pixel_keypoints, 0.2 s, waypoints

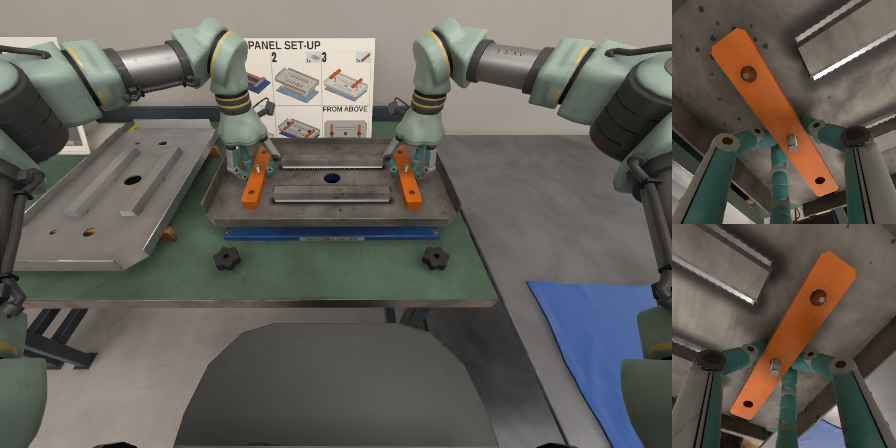R 170 -120 596, 0 66 75, 100 0 0, 22, tips 0 -30 146, 8 11 141, -7 11 141. L -188 -120 595, 0 66 75, 100 0 0, 22, tips 0 30 147, 7 -12 141, -8 -12 141. Base. Head 0 48. Camera 1295, 0 -66 -75

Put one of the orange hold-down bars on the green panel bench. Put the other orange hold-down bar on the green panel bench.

R587330463568409469580409469t500532484i500477493m499477494 L400330464422409470411409470t500467483i502524494m500523493 B500500500
